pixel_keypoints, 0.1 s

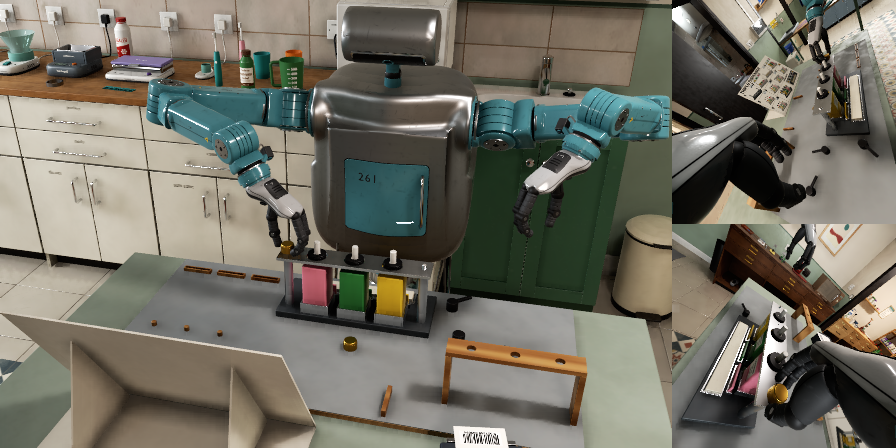R -95 40 1370, 2 88 47, 79 28 -55, 32, tips 15 24 124, 24 71 126, 6 71 125. L 360 0 1245, 0 89 46, 86 -24 45, 43, tips 15 -18 124, 24 -76 125, 6 -76 125. Base. Camera 834, 0 -89 -46

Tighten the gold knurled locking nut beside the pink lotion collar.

R448447499437527494465531506t500500500i500500500m500500499 L709406500711494499687505501t500500500i500500500m500500500
